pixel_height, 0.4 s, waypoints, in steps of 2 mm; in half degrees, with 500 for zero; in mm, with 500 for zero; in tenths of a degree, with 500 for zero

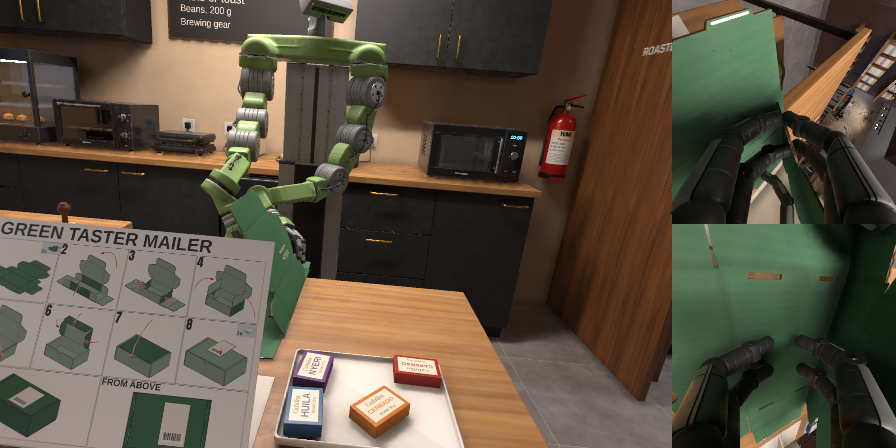R -157 434 954, 47 85 -24, 88 -47 3, 23, tips 19 -18 145, 18 21 147, -18 22 147, -18 -21 146. L -79 431 1086, 56 52 -65, 65 -76 -4, 0, tips 19 4 146, 18 -9 146, -18 3 141, -18 17 148. Base. Camera 1243, 2 28 96, 100 -8 0

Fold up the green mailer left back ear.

R260282397500500500527t499474505i500500499m500499500r500500500 L301257410506500547501t500502500i500498500m500501500r500504500 B500500500
